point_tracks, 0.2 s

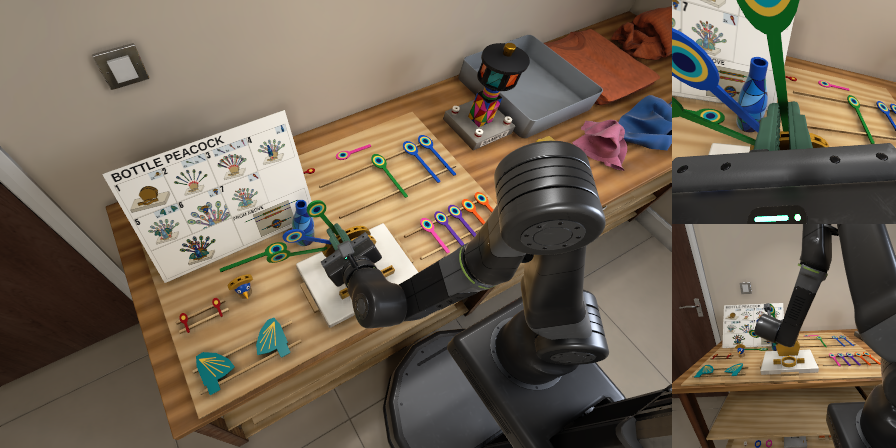R -2 18 894, -35 -58 74, 83 -55 -4, 9. Base. Camera 944, 2 -53 -85
0: (355.1, 266.6, 0.805)
1: (328.9, 234.6, 0.894)
2: (339.6, 227.4, 0.893)
base: (0.000, 0.000, 0.000)

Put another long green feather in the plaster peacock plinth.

0: (355.6, 268.2, 0.814)
1: (331.1, 235.0, 0.902)
2: (338.5, 230.1, 0.901)
